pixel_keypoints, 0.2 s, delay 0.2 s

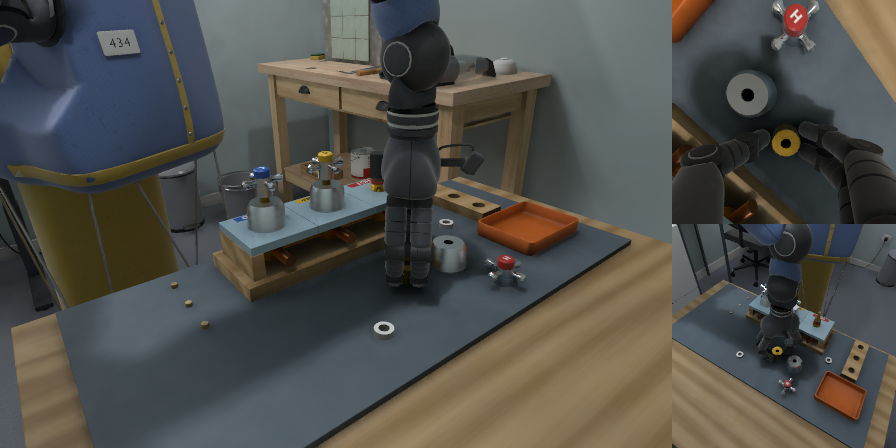R 96 52 616, 3 90 43, -16 43 -89, 36, tips 0 -29 176, 15 28 177, -15 30 177. Camera 1165, -3 -90 -43

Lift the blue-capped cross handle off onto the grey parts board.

R565362459568481472556515453t500492501i500507501m500506500
